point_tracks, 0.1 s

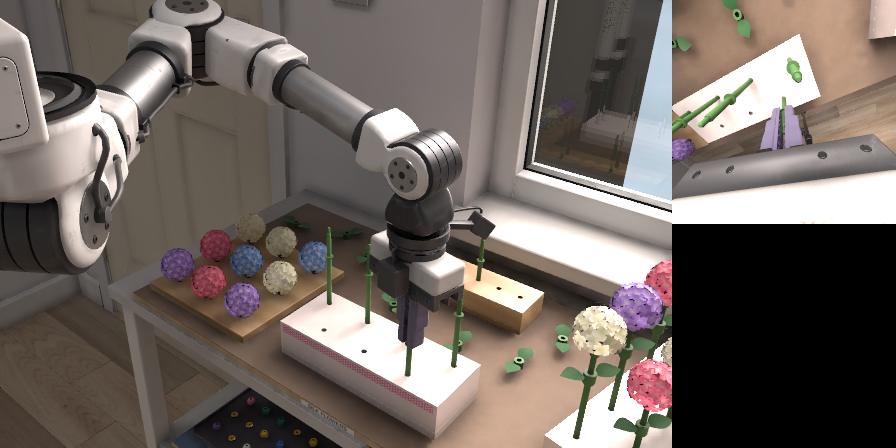R 91 133 851, 0 87 49, 60 39 -70, 5. Base. Camera 1408, 0 -88 -48
0: (415.9, 247.8, 0.792)
1: (403.1, 327.6, 0.859)
2: (417.0, 338.0, 0.842)
base: (0.000, 0.000, 0.000)

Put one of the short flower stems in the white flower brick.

0: (414.9, 262.9, 0.802)
1: (398.8, 338.0, 0.874)
2: (419.8, 353.9, 0.847)
